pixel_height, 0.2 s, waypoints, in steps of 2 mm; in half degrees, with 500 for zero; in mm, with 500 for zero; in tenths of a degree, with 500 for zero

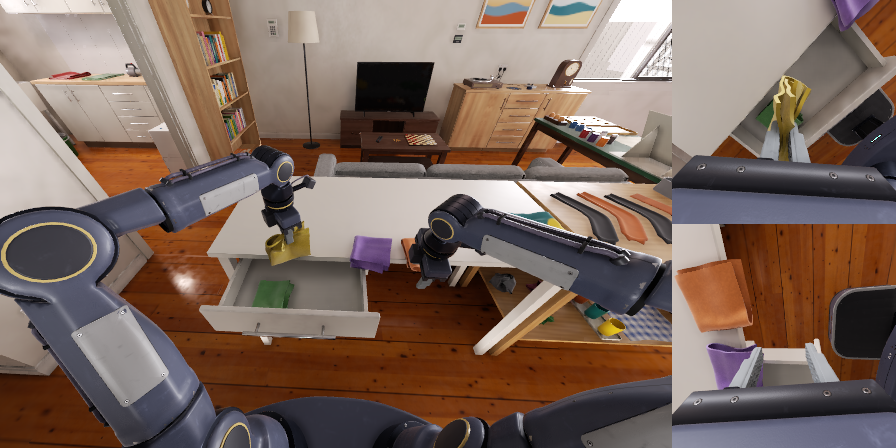R 213 473 347, 1 98 20, -5 20 -98, 56. L -134 437 438, -1 100 7, 58 7 -81, 10. Base. Camera 1427, 0 66 75, 100 0 0

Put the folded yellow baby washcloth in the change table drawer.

R418272477499500500500 L280238495497485499496 B500500500
